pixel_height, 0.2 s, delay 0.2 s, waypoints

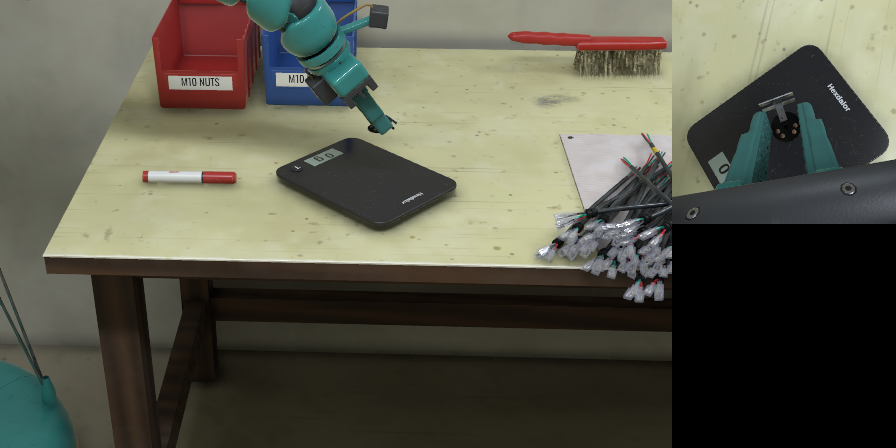R 58 615 1322, 54 82 20, 36 0 -93, 24. Camera 731, 0 51 86, 100 0 0

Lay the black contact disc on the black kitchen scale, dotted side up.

R375157056500500500495
